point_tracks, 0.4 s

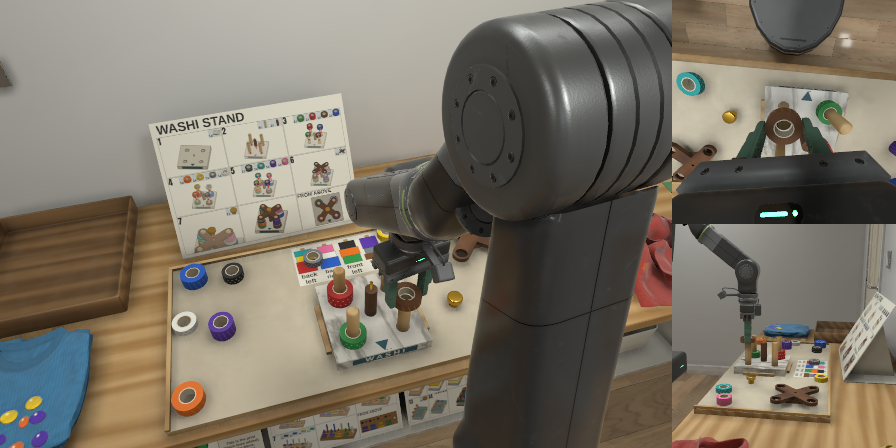R 119 117 759, 3 73 68, -91 30 -28, 51. Base. Camera 741, -3 -73 -68
0: (411.3, 242.0, 0.677)
1: (423.5, 285.2, 0.769)
2: (387.0, 299.7, 0.749)
base: (0.000, 0.000, 0.000)

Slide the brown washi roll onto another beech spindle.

0: (407.7, 270.4, 0.723)
1: (417.9, 308.7, 0.813)
2: (386.8, 321.5, 0.795)
